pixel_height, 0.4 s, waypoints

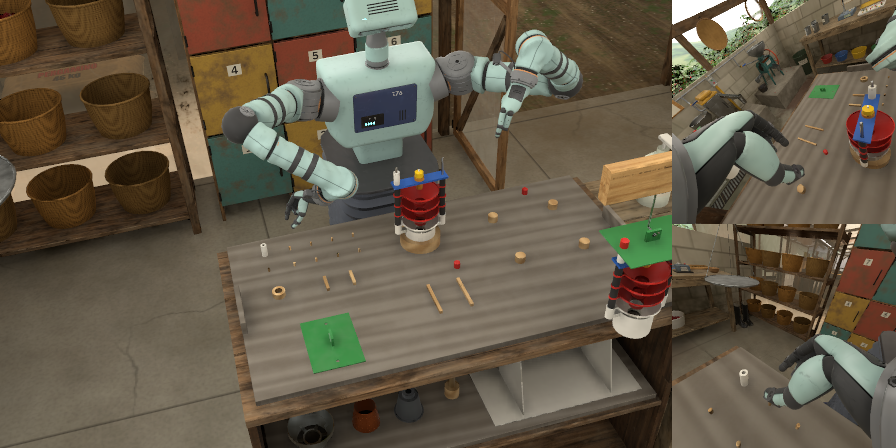R -216 1182 1536, -52 81 -27, -45 0 89, 18, tips 13 18 104, 12 60 105, 6 37 62. L 324 944 1539, -25 96 8, 31 0 95, 20, tips 12 -17 104, 13 -62 105, 6 -37 62. Base. Camera 1306, -5 62 79, 100 8 0

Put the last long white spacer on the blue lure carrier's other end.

R272235077500527500500t500500500i500500500m500500500 L498128362500500500501t500500500i500500500m500500500
